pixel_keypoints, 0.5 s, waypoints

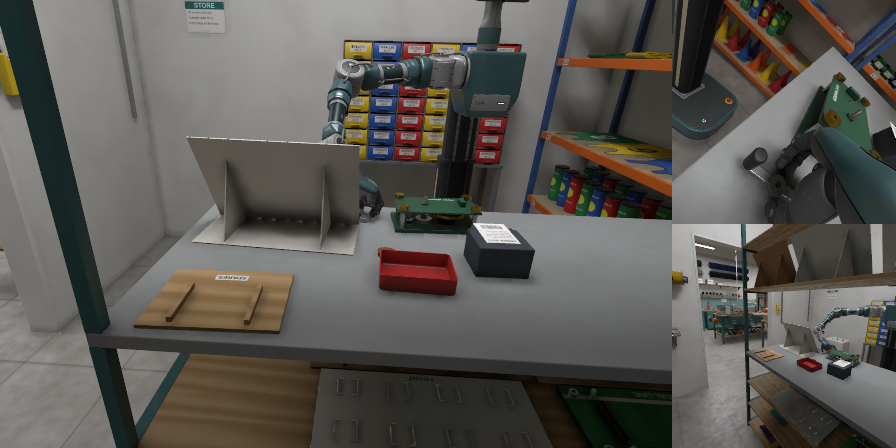R 85 -37 1218, -3 93 38, 100 -1 9, 38, tips 15 20 125, 23 73 125, 6 73 125, -10 41 66, -21 39 59. Base. Camera 455, 2 -92 -39

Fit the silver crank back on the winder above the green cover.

R529425501518482501534482501t500504500i500496500m500495500r500500500l500500500 B500500500
